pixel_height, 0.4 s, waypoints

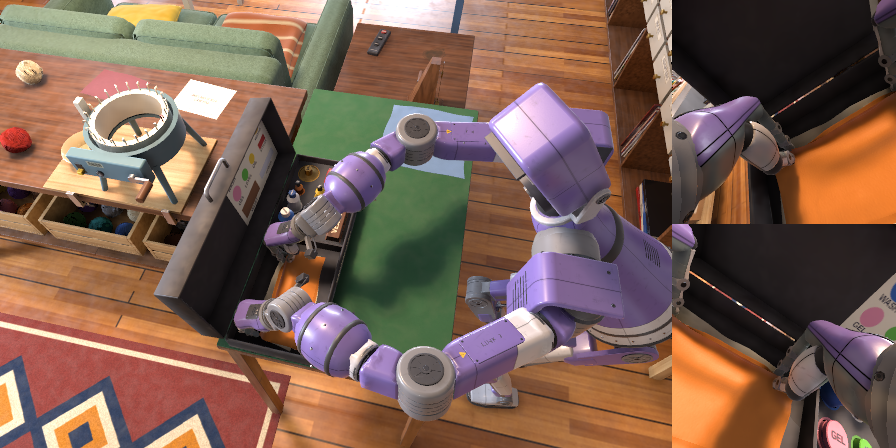R -179 1062 588, -2 100 -3, -97 -1 24, 0, tips 16 32 123, 21 46 124, 5 46 124, -12 49 122. L -222 1062 414, 1 100 5, 97 1 -24, 0, tips 16 -34 124, 21 -47 125, 5 -47 125, -13 -49 122. Base. Camera 1096, -4 84 54, 100 4 0

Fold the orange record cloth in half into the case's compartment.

R283256034500500500531t499492502i500524501m499524502r500520500 L260322034500500500532t499510501i500477500m499477500r500480500 B500500500
